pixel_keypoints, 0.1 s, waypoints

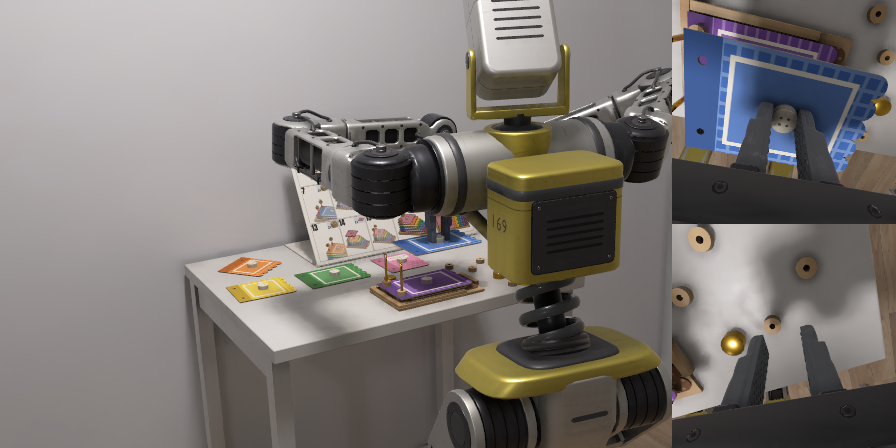R 384 45 1864, 6 96 29, 95 -14 29, 29. L 203 22 1771, 5 96 29, 90 -17 39, 20. Base. Camera 653, -5 -96 -29

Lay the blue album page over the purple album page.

R683446500671533500694527501 L595432498601518496592522500 B500500500
